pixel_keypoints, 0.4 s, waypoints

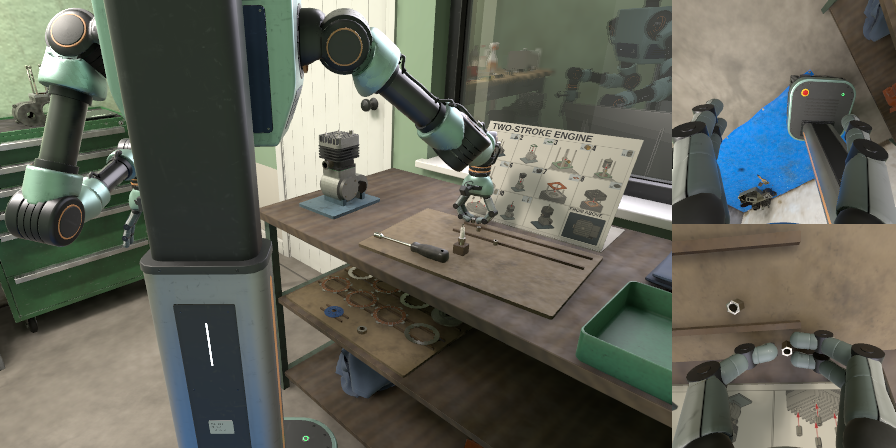R 405 -5 1324, 2 92 40, -71 -26 65, 12, tips 0 -15 130, 12 14 130, -12 14 131. L -473 42 1183, 3 92 39, 100 -2 -3, 126, tips 0 75 145, 12 -74 147, -12 -74 147. Base. Camera 540, -2 -92 -40

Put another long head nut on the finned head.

R640438500639497503632495498t500505500i500495500m500496500 L311458500348522500293523500
